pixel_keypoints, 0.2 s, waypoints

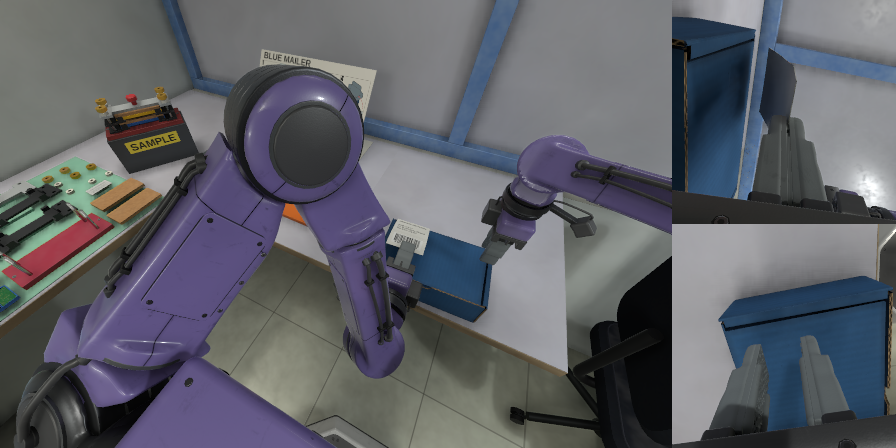R 309 54 554, 0 67 74, -43 67 -60, 27. L 143 52 557, 42 -62 66, 4 -72 -70, 0. Base. Camera 575, 0 -66 -75

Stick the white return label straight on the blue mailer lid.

R681476500 L581629462597550469593560470 B500500500
